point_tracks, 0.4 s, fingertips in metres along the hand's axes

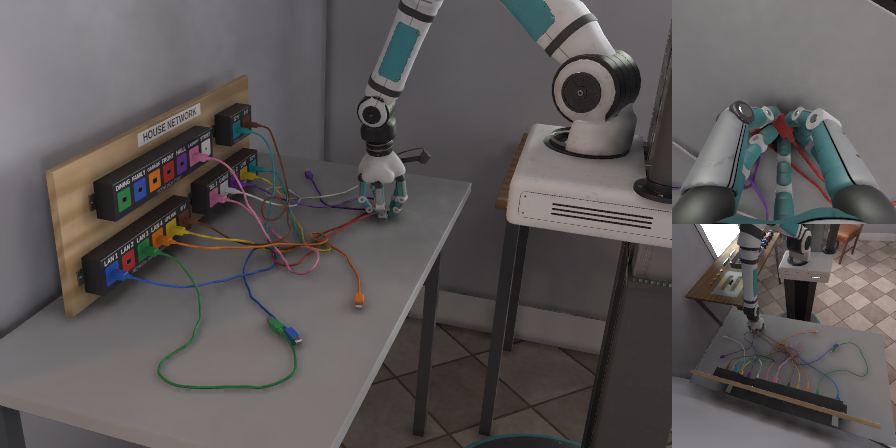R 113 -34 1743, 11 85 52, -74 42 -53, 28, tips 0 -25 147, 15 -5 147, 12 16 147, -12 16 147, -15 -5 147. Base. Camera 707, 3 -91 -41
0: (380.1, 161.7, 1.681)
1: (391.3, 204.0, 1.756)
2: (376.7, 212.5, 1.731)
3 thumb: (0.000, -0.025, 0.147)
4 index: (0.015, -0.005, 0.147)
5 middle: (0.012, 0.016, 0.147)
6 ring: (-0.012, 0.016, 0.147)
7 little: (-0.015, -0.005, 0.147)
base: (0.000, 0.000, 0.000)

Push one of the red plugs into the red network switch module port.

0: (378.0, 160.2, 1.674)
1: (386.9, 204.0, 1.744)
2: (380.8, 207.9, 1.734)
3 thumb: (0.000, -0.003, 0.135)
4 index: (-0.011, 0.003, 0.128)
5 middle: (-0.006, -0.007, 0.128)
6 ring: (0.005, -0.007, 0.128)
7 little: (0.013, 0.005, 0.127)
